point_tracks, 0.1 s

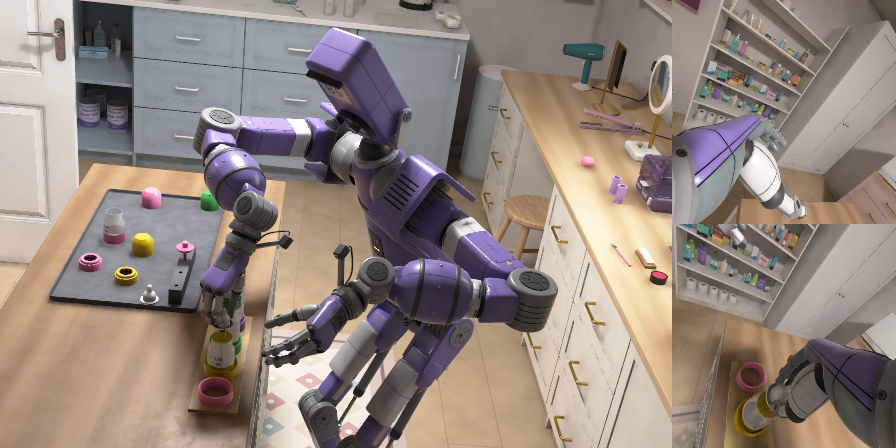R -226 187 1793, -10 88 46, -55 33 -77, 21, tips 16 27 124, 24 62 125, 7 64 125, -10 43 56. L -112 201 1550, -94 31 10, -6 -47 88, 80, tips 15 1 124, 24 -94 125, 6 -94 125, -10 -41 66. Base. Camera 1155, 10 -88 -46
0: (225.2, 264.6, 1.738)
1: (228.9, 312.0, 1.809)
2: (215.8, 320.4, 1.777)
3: (0.016, 0.027, 0.124)
4: (0.024, 0.062, 0.125)
5: (0.007, 0.064, 0.125)
6: (-0.010, 0.043, 0.056)
10: (335.5, 317.7, 1.537)
11: (270.4, 322.2, 1.594)
12: (270.0, 355.9, 1.506)
13: (0.015, 0.001, 0.124)
14: (0.024, -0.094, 0.125)
15: (0.006, -0.094, 0.125)
16: (-0.010, -0.041, 0.066)
base: (0.000, 0.000, 0.000)

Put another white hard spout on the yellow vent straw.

0: (225.0, 267.3, 1.741)
1: (226.4, 316.0, 1.806)
2: (218.0, 321.3, 1.786)
3: (0.016, 0.040, 0.121)
4: (0.023, 0.057, 0.123)
5: (0.006, 0.056, 0.122)
10: (335.6, 317.8, 1.537)
11: (270.6, 322.2, 1.594)
12: (270.1, 355.9, 1.506)
14: (0.024, -0.095, 0.126)
16: (-0.010, -0.040, 0.066)
